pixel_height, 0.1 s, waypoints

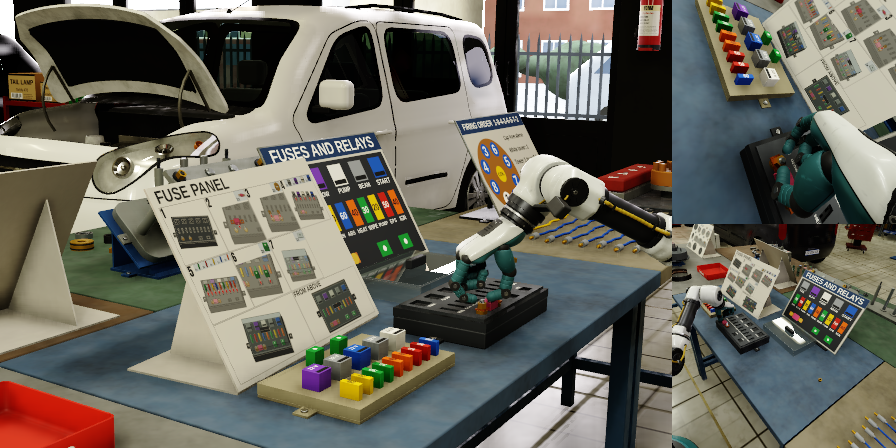R 232 398 1397, 0 100 0, -99 0 -13, 6, tips 15 32 106, 19 62 108, 7 43 70, -10 42 60, -22 40 55. Base. Camera 457, 0 19 98, 100 -1 0

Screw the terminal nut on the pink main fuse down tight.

R479306055500403500500t502500501i500500500m500500503r500500503l500500503 B500500500
